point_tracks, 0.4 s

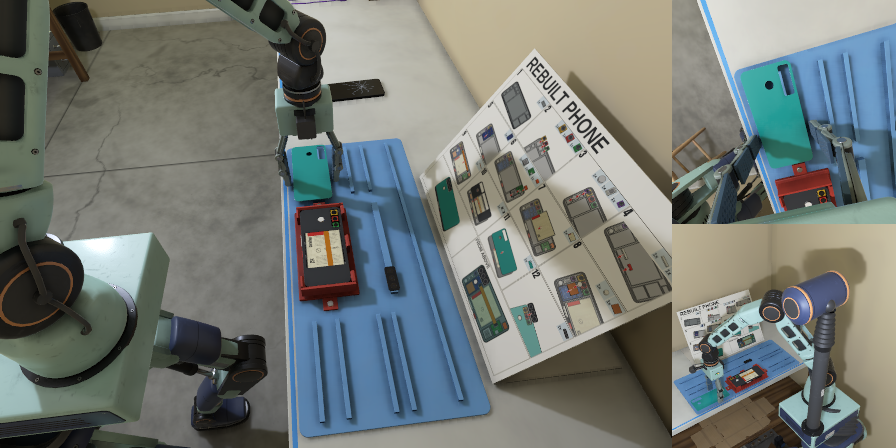R -50 -102 800, 3 63 78, 99 -10 5, 85. Camera 578, -3 -63 -78
0: (305.1, 124.4, 0.707)
1: (284.6, 175.5, 0.798)
2: (336.0, 170.5, 0.803)

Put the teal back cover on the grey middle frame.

0: (305.0, 124.4, 0.707)
1: (287.7, 175.2, 0.798)
2: (332.8, 170.8, 0.802)
